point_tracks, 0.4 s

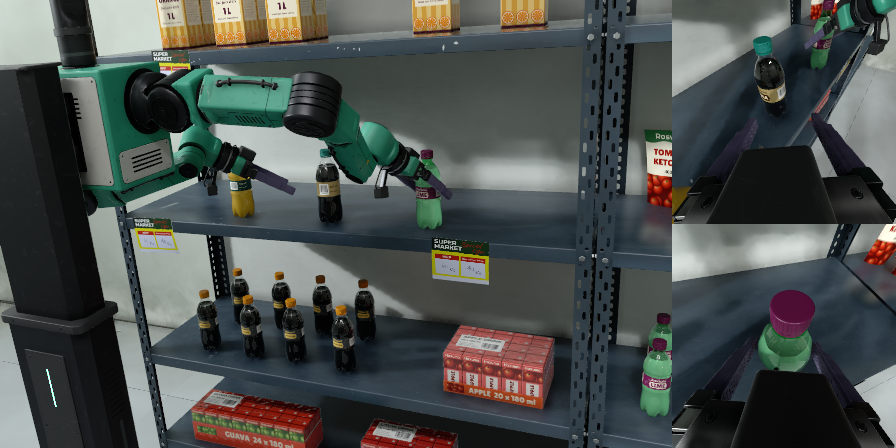R 219 -76 1501, 62 42 66, 65 18 -73, 80. L -118 -91 1543, 86 38 35, 26 28 -93, 80. Camera 1348, -8 -95 -31
0: (401.4, 165.1, 1.422)
1: (414.4, 186.8, 1.538)
2: (447.7, 193.3, 1.465)
10: (238.7, 163.5, 1.501)
11: (289.1, 189.3, 1.497)
12: (281.2, 179.9, 1.589)

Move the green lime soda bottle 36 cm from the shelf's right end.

0: (383.3, 164.9, 1.386)
1: (398.0, 187.1, 1.502)
2: (431.3, 193.7, 1.429)
10: (238.5, 163.4, 1.501)
11: (288.9, 189.2, 1.496)
12: (281.0, 179.8, 1.589)
